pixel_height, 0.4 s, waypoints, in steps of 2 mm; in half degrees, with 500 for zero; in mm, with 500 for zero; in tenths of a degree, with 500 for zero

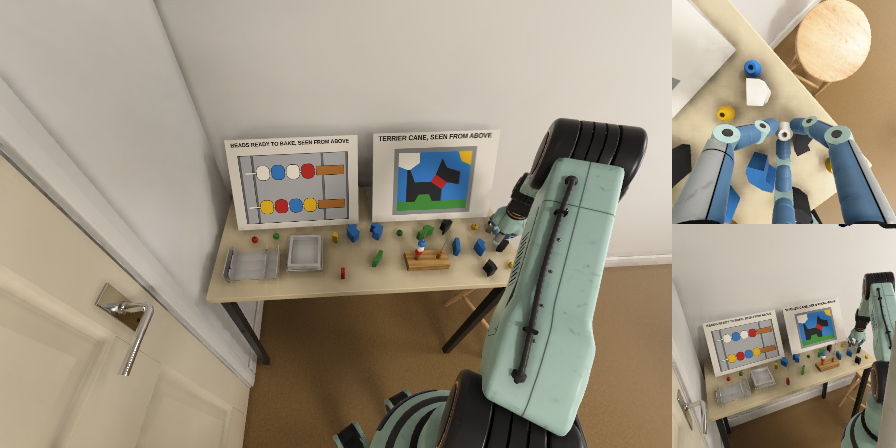R 532 718 575, 17 97 20, 37 13 -92, 16, tips 0 -16 146, 14 8 146, -14 7 145. Base. Camera 1519, 0 75 66, 100 0 0

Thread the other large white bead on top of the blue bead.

R493227430498487501485t500505498i493495496m507497497 B500500500
